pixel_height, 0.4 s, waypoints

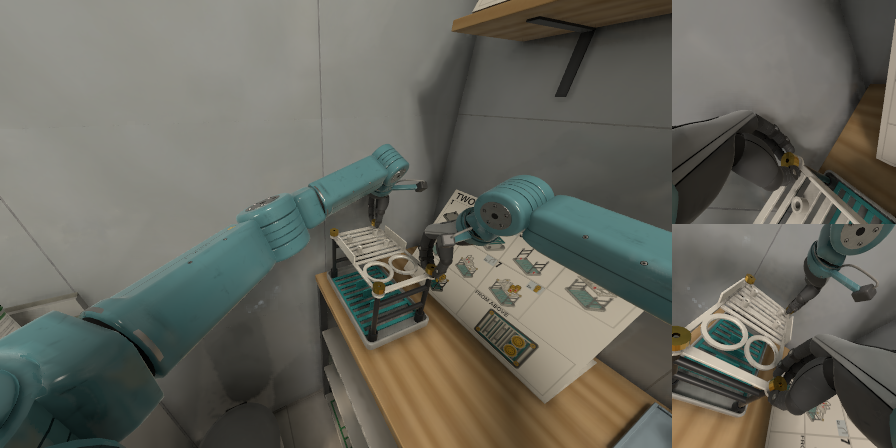R 211 322 381, 0 100 0, -13 0 99, 17, tips 14 30 124, 24 62 125, 7 62 125. L 121 322 594, 0 100 0, 7 0 -100, 17, tips 16 -31 124, 24 -63 125, 6 -63 125. Base. Head 34 29. Camera 508, 0 49 87, 100 0 0

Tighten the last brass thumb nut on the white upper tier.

R431266186500580500485t502518494i498492497m499492497 L375220186499581500485t500486496i499507498m500507498 B500500500
